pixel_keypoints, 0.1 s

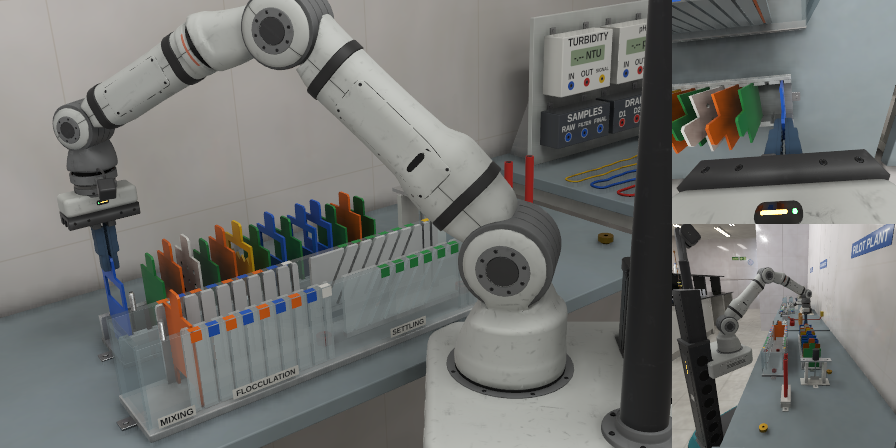R -359 60 1241, 6 93 35, -83 24 -50, 3. Base. Camera 1422, -7 -94 -35

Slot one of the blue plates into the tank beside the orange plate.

R260441498279546497268551499 B500500500
